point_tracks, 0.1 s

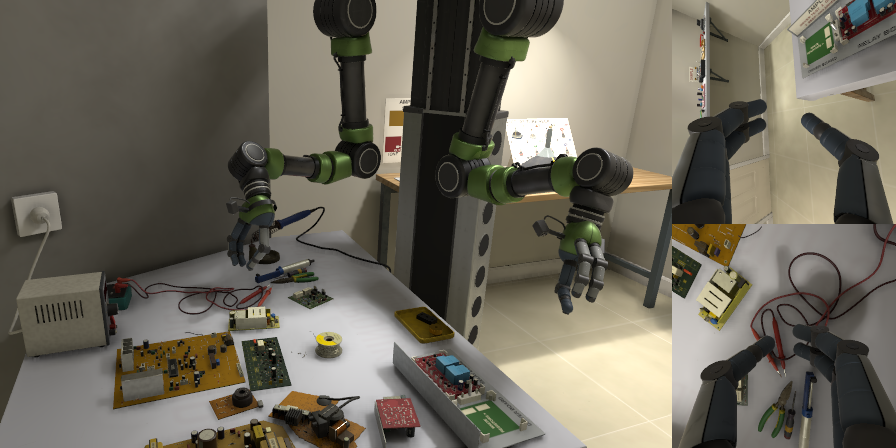R -206 84 1169, -25 97 1, -79 -20 58, 19, tips 0 -19 146, 12 18 146, -12 18 146. L 395 122 847, -31 79 -54, -10 54 84, 38, tips 0 28 145, 12 -27 146, -12 -27 146. Base. Camera 543, 2 -95 -31
0: (257.1, 208.9, 1.168)
1: (250.2, 262.3, 1.157)
2: (238.3, 258.0, 1.180)
3: (0.000, -0.019, 0.146)
4: (0.012, 0.018, 0.146)
5: (-0.012, 0.018, 0.146)
10: (578.6, 238.6, 0.911)
11: (566.4, 304.2, 0.871)
12: (583.5, 289.6, 0.822)
13: (0.000, 0.028, 0.145)
14: (0.012, -0.027, 0.146)
15: (-0.012, -0.027, 0.146)
base: (0.000, 0.000, 0.000)

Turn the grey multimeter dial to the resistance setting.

0: (225.9, 208.4, 1.157)
1: (215.7, 261.8, 1.147)
2: (203.6, 256.7, 1.167)
10: (578.6, 238.7, 0.911)
11: (566.3, 304.3, 0.871)
12: (583.5, 289.7, 0.822)
13: (0.000, 0.027, 0.145)
